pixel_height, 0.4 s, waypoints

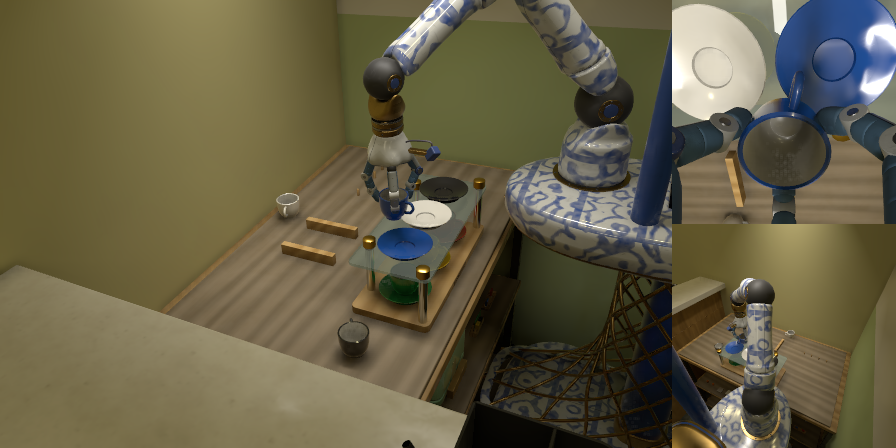R 74 608 1053, 5 100 2, -88 6 -48, 51, tips 0 -33 146, 29 17 146, -29 17 146. Base. Camera 839, -4 53 85, 100 7 0

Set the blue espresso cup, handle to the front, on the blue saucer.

R403212232498472498485t500512496i485491494m516491494
